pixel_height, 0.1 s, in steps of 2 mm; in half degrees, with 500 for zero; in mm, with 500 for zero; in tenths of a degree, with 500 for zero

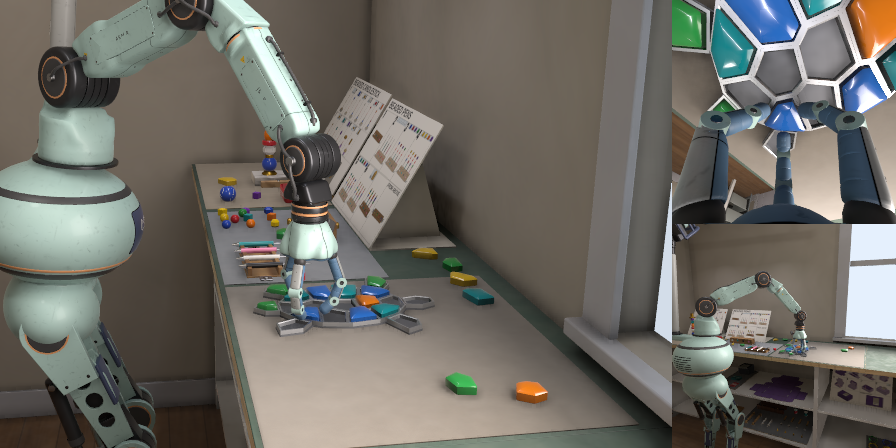R -37 535 1450, -1 100 0, 64 1 -76, 38, tips 0 -27 146, 23 14 146, -24 13 146. Base. Camera 1362, 0 26 97, 100 -2 0

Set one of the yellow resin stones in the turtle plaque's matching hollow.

R306295421500500500499t500500500i500500500m500500500 B500500500
